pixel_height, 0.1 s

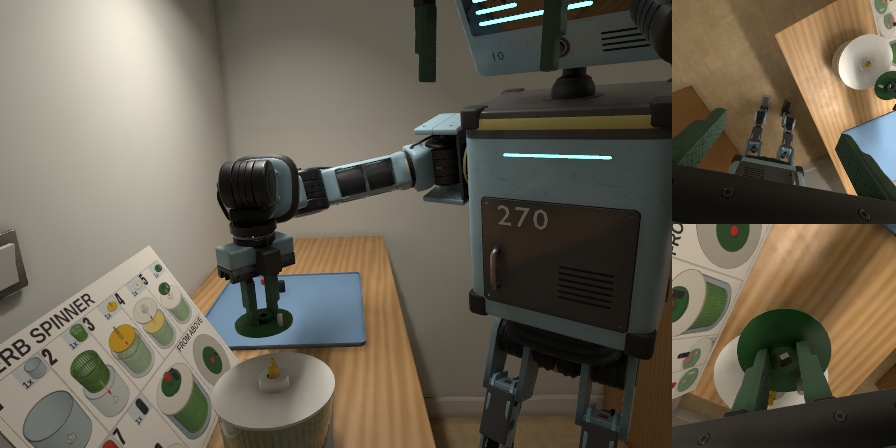R -132 305 628, 1 100 0, 75 -1 67, 26. L 145 -37 444, -1 100 -1, -75 0 66, 110. Base. Camera 493, -1 25 97, 100 5 0

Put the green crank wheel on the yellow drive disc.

R267326189500500500474 L482063530500500500500 B500500500
